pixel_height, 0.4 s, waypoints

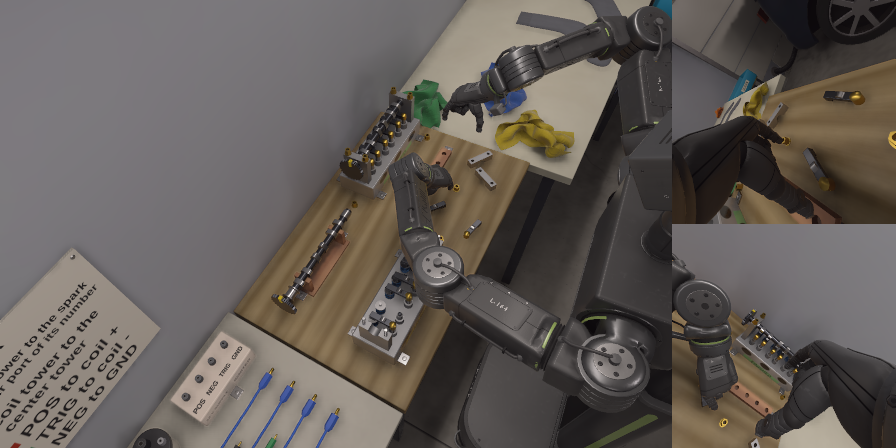R 208 838 818, 0 100 -1, -85 1 53, 49, tips 13 -3 105, 12 81 105, 6 36 62, -8 34 55, -18 32 50. L 157 1046 770, -8 98 19, -92 1 -40, 54, tips 12 6 105, 12 -84 105, 5 -37 62, -8 -34 55, -18 -33 50. Base. Camera 1108, -8 83 55, 99 10 0

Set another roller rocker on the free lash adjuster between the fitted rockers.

R461122271500500500501t500499500i500500500m500500500r500500500l500500500 L434206015500503501499t500500500i500500501m500500500r500500500l500500500
